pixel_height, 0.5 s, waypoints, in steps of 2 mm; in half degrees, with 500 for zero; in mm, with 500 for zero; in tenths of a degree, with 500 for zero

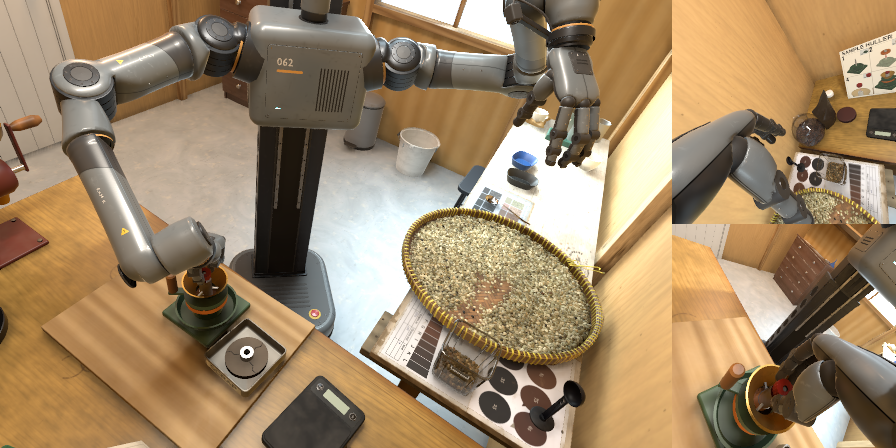R -174 668 542, 0 100 0, 6 0 100, 18, tips 16 30 123, 25 64 124, 6 66 124, -13 42 57. L 381 276 577, 0 100 0, -19 0 98, 96, tips 17 13 122, 29 -106 123, 6 -107 125, -18 -107 121. Base. Camera 1557, 11 66 74, 99 -16 0

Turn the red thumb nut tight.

R202270445501637499485t504528489i499486495m500485493r500499500 L538137641 B500500500
